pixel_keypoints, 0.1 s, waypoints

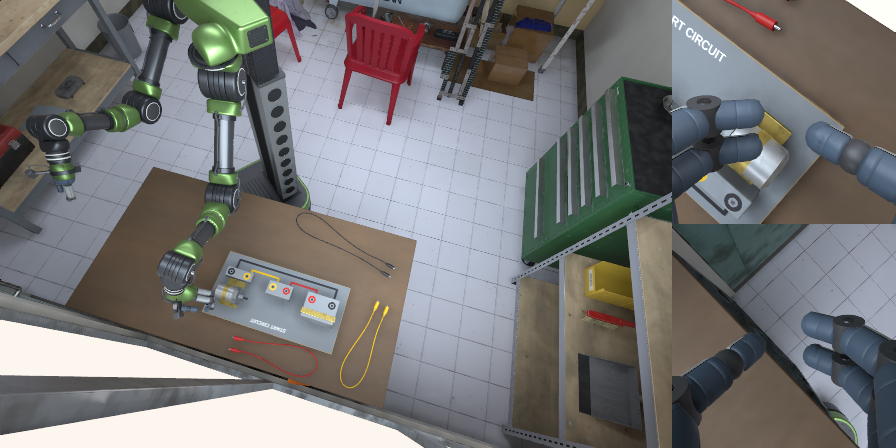R -889 -103 1110, -45 53 71, -57 -79 23, 23, tips 0 -21 145, 12 19 146, -12 19 146. L -421 269 1066, 30 59 74, -94 31 13, 24, tips 0 21 130, 12 -20 130, -12 -20 130. Base. Camera 2095, 4 -42 -91

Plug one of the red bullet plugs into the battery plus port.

R227417500236462499229444501t500500500i500500500m500500500 L354608490370632496385620501t500500500i500500500m500500500 B500500500
